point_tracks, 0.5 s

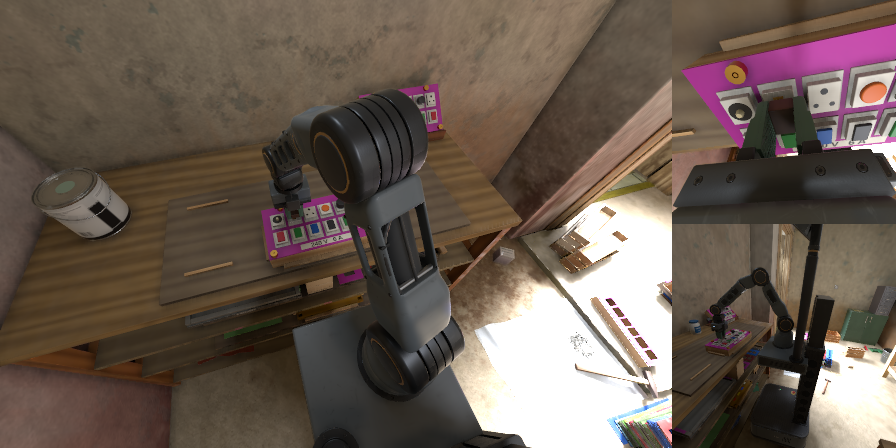R -117 -39 734, 0 57 82, 96 -22 16, 22. Base. Camera 677, 0 -57 -82
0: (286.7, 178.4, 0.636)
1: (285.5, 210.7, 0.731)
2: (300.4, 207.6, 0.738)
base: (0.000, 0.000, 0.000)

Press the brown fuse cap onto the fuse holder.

0: (285.7, 179.9, 0.640)
1: (288.3, 211.2, 0.737)
2: (295.4, 209.7, 0.740)
